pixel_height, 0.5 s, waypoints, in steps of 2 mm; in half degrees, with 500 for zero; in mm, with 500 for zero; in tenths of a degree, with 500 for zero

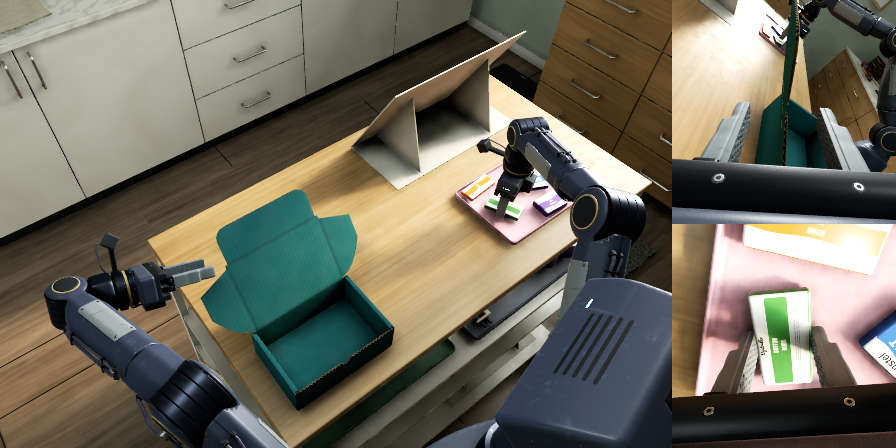R 399 1047 914, 0 100 0, 52 0 85, 44. L -245 864 602, 87 21 45, 48 -59 -65, 56. Base. Camera 1928, 0 77 63, 100 0 0

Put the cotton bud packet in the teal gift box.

R511203479501501500490 L202268532 B500500500
